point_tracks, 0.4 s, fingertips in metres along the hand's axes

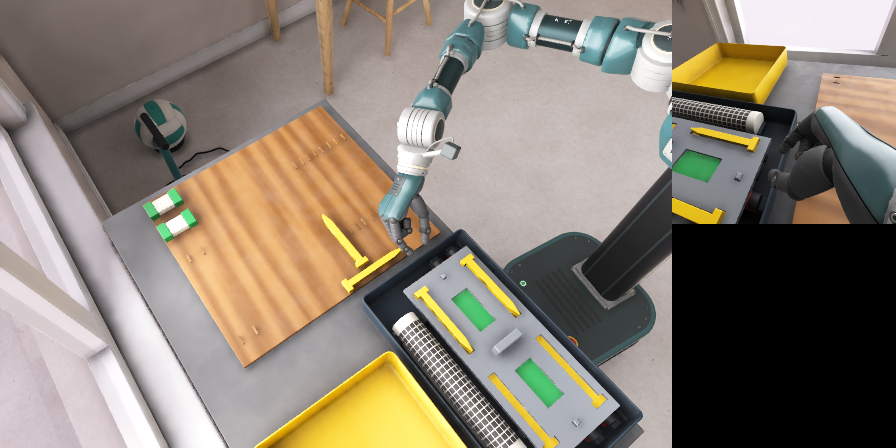R 156 38 1009, 39 83 41, -82 51 -26, 12, tips 15 28 125, 15 66 125, 7 44 71, -10 41 65, -22 39 57. Base. Camera 1005, -3 -50 -87
0: (394.0, 189.8, 0.961)
1: (421.5, 238.3, 1.014)
2: (408.7, 246.9, 1.005)
3 thumb: (0.015, 0.028, 0.125)
4 index: (0.015, 0.066, 0.125)
5 middle: (0.007, 0.044, 0.071)
6 ring: (-0.010, 0.041, 0.065)
7 little: (-0.022, 0.039, 0.057)
base: (0.000, 0.000, 0.000)

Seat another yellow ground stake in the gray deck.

0: (341.1, 176.8, 0.995)
1: (371.5, 224.4, 1.046)
2: (358.7, 232.7, 1.037)
3 thumb: (0.016, 0.027, 0.125)
4 index: (0.015, 0.065, 0.126)
5 middle: (0.006, 0.044, 0.074)
6 ring: (-0.010, 0.041, 0.066)
7 little: (-0.021, 0.039, 0.059)
